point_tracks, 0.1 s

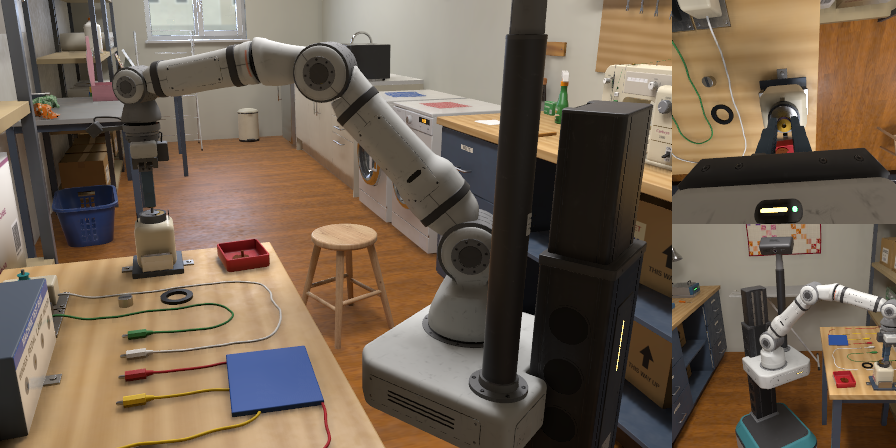R -373 -50 1230, 2 95 30, -28 -28 92, 19. Base. Camera 474, -1 -95 -31
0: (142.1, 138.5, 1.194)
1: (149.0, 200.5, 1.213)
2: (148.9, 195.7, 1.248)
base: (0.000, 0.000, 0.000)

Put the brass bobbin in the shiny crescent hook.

0: (142.3, 141.2, 1.196)
1: (149.2, 202.4, 1.219)
2: (149.1, 198.9, 1.245)
